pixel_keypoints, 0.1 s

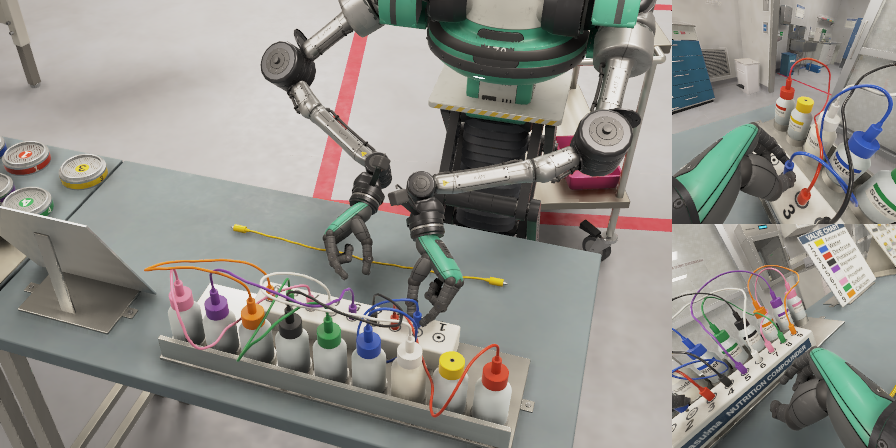R 34 87 1476, 25 91 -32, -96 19 -19, 15, tips 15 26 124, 15 67 125, 6 43 74, -10 40 66, -21 40 59. L 141 155 1334, -41 91 8, -77 -39 51, 3, tips 16 -33 124, 16 -58 125, 7 -45 64, -10 -42 57, -22 -41 52. Base. Camera 1072, -3 -77 -64

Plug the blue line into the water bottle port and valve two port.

R501481500527565500507571500t500499500i500500500m500500500r500500500l500500500 L611542503577635502587642504t501492498i501506498m500500500r500500500l500500500 B500500500
